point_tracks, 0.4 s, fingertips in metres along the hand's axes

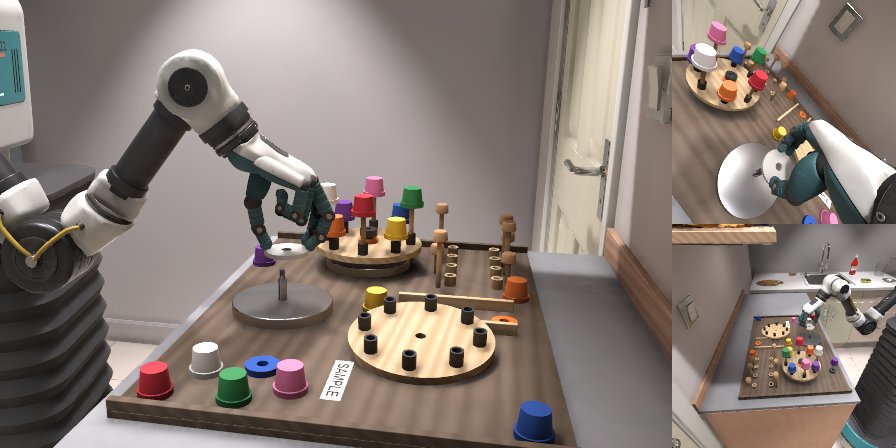R -63 19 848, 0 96 26, 99 -4 12, 38, tips 15 22 124, 23 73 125, 7 76 125, -10 43 57, -22 41 52. Base. Camera 350, 0 -96 -26
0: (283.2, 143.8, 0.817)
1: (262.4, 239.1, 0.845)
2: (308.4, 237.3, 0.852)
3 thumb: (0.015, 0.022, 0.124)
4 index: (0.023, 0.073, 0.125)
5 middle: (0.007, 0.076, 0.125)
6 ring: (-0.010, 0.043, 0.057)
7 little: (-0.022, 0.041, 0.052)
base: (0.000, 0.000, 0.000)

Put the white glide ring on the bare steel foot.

0: (279.5, 151.0, 0.829)
1: (264.0, 244.3, 0.858)
2: (297.9, 243.1, 0.864)
3 thumb: (0.016, 0.034, 0.121)
4 index: (0.023, 0.068, 0.124)
5 middle: (0.006, 0.068, 0.123)
